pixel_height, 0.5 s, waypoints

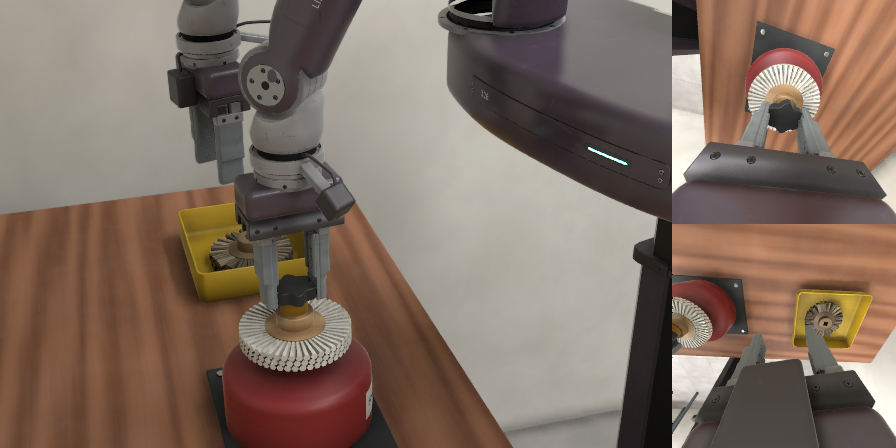R -145 463 1046, 0 100 0, -48 0 87, 58. L -53 513 846, 0 100 0, -94 0 -35, 40. Base. Camera 674, -1 46 89, 100 2 0

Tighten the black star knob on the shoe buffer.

R218160211500501500500 L293287161501601500490 B500500500
